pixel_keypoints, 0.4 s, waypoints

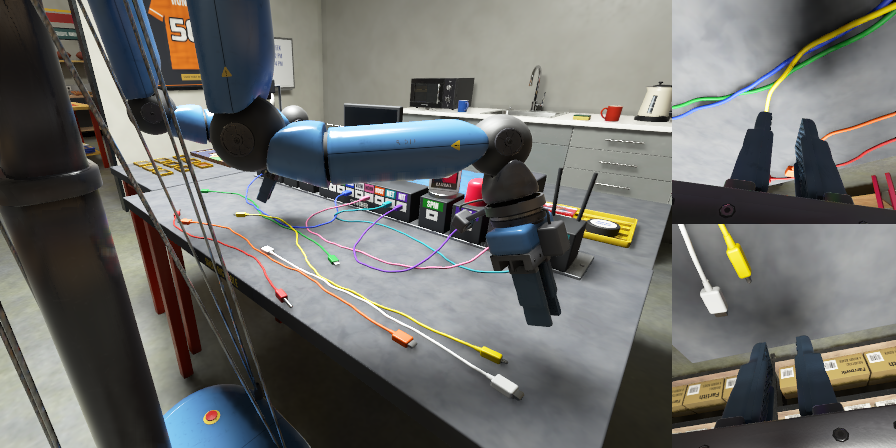R 270 114 456, 29 95 7, 73 -27 62, 22. L -201 -80 976, -42 82 39, -10 39 -92, 22. Base. Camera 377, -1 -92 -39

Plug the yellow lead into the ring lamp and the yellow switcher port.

R676493502694633501705613501 L441399503424460503429453502 B482554504
